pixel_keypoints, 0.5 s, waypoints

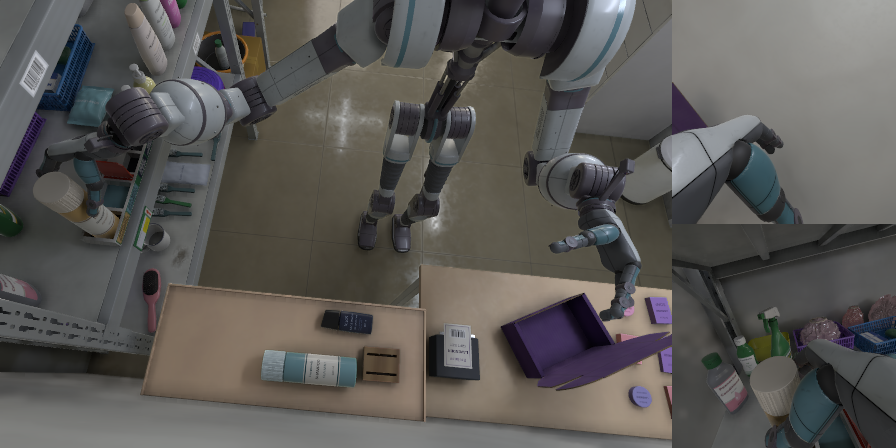R -553 -53 816, -33 84 43, -91 -40 10, 78, tips 21 9 153, 30 107 155, 6 107 155. L 455 98 706, -80 46 -39, -57 -79 23, 119, tips 21 13 152, 30 -130 154, 6 -130 154. Base. Camera 1045, 6 -36 -93

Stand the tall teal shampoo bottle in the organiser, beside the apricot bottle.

R246339472263437474226410473t500500500i500500500m500500500 L781531500t500500500 B500500500
